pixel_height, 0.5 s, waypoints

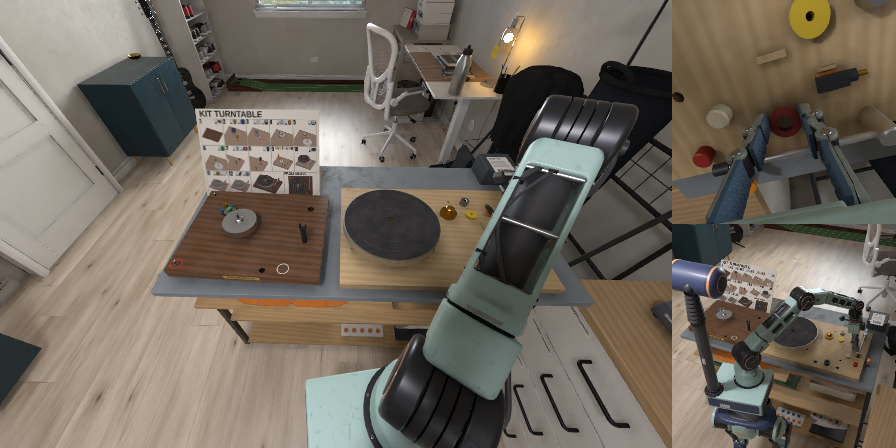R 544 586 539, 13 99 0, 3 0 100, 39. Base. Camera 641, 0 74 67, 100 0 0

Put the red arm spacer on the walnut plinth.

R505209105500500500490
